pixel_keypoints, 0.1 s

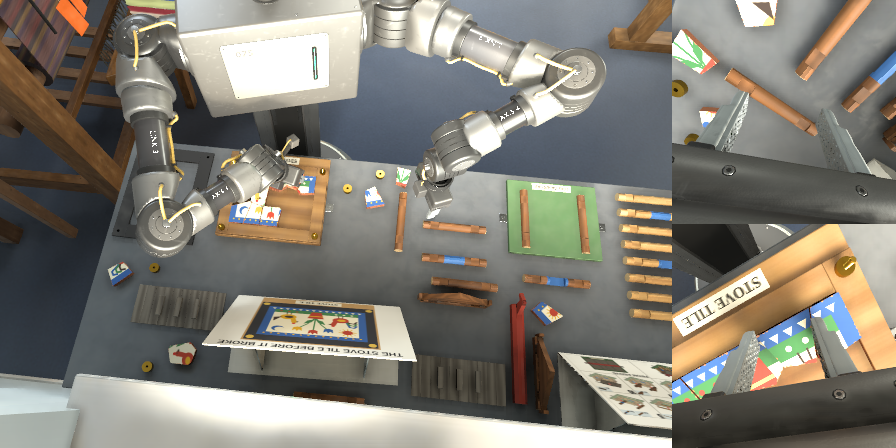R -124 -135 1255, 20 0 98, 92 34 -19, 51. L 228 -58 1153, -1 35 94, 28 90 -33, 67. Base. Camera 1179, 1 -35 -94

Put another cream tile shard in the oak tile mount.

R444420501445422500465433504 L598434500 B500500500
